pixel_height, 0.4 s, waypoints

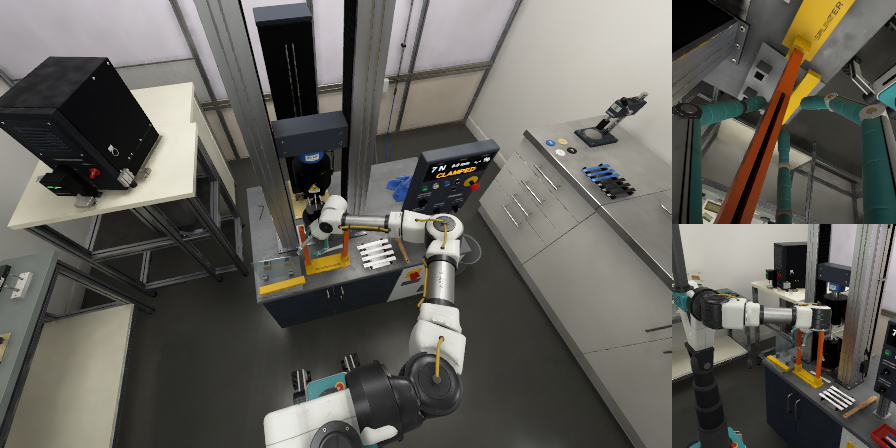R -131 1029 531, -43 90 -10, 25 1 -97, 46, tips 0 -30 199, 25 15 199, -26 15 199. Base. Head -15 57. Camera 1244, 0 84 54, 100 0 0

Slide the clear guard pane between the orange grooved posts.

R305248228500500500501i500500500m499501500 B500500500 E500499
